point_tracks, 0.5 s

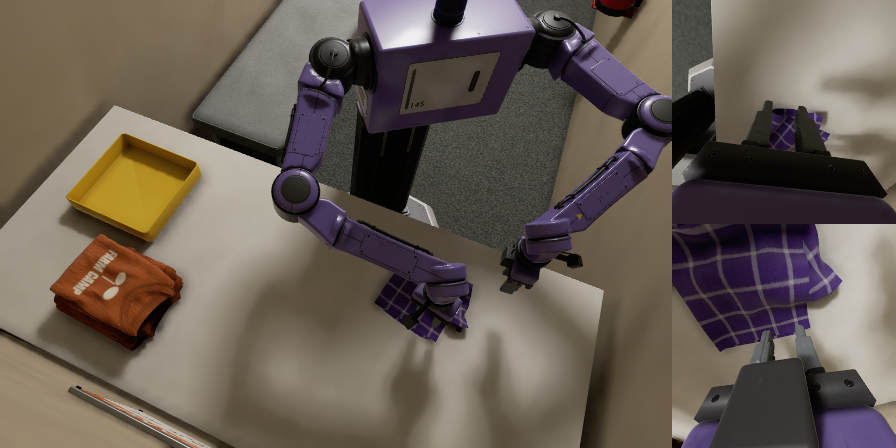R 217 214 1066, 1 51 86, 79 52 -32, 32. L 396 130 1047, -3 51 86, -33 81 -49, 32. Base. Camera 1093, 2 -49 -87
0: (437.2, 295.8, 0.962)
1: (418.5, 308.3, 1.074)
2: (437.6, 321.5, 1.057)
10: (528.5, 256.3, 0.944)
11: (506.3, 289.8, 1.034)
12: (509.6, 270.0, 1.060)
base: (0.000, 0.000, 0.000)

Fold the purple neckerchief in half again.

0: (444.7, 303.5, 0.968)
1: (423.7, 314.1, 1.080)
2: (442.6, 327.5, 1.065)
10: (542.4, 272.7, 0.934)
11: (516.1, 302.7, 1.027)
12: (524.5, 284.4, 1.049)
